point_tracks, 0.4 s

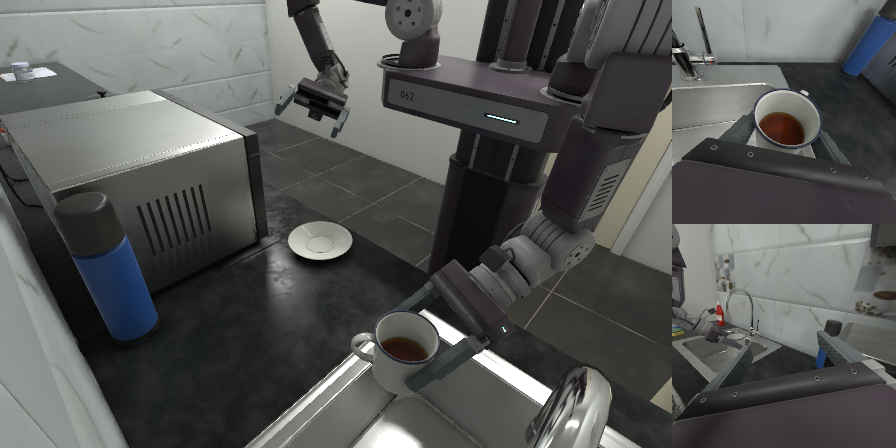R -57 -213 741, -19 61 -77, -93 -37 -6, 110. L 90 181 510, -78 62 10, -33 -54 77, 81. Camera 1329, 1 -83 -56
0: (320.1, 98.0, 0.833)
1: (336.4, 130.4, 0.745)
2: (276.9, 105.9, 0.737)
10: (468.8, 301.1, 0.498)
11: (383.4, 325.3, 0.549)
12: (417.3, 384.1, 0.471)

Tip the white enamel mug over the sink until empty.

0: (320.2, 98.0, 0.833)
1: (336.5, 130.4, 0.745)
2: (277.0, 105.9, 0.737)
10: (490.0, 314.7, 0.482)
11: (402.3, 344.4, 0.525)
12: (439.4, 400.4, 0.456)
